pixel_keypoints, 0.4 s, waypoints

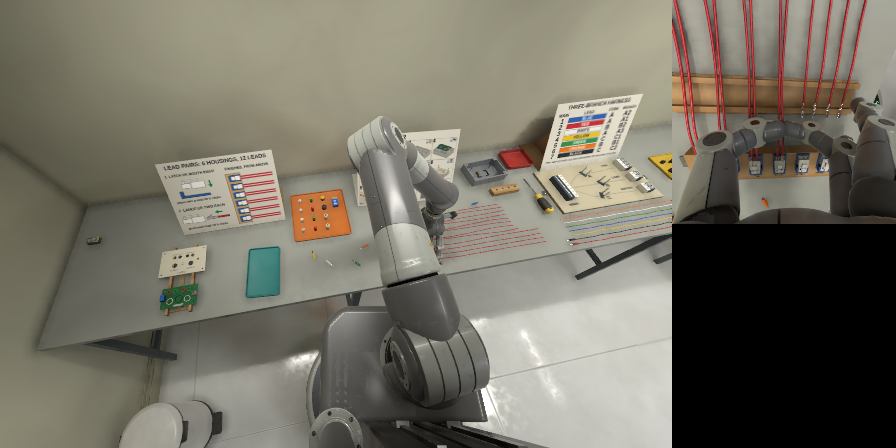R 342 67 1084, 3 59 81, 19 79 -58, 0, tips 0 -10 158, 30 95 176, 0 7 161, -30 95 176. Base. Camera 986, 0 -53 -85

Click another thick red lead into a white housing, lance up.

R588498499t500515489i500499500m500474480r500500500
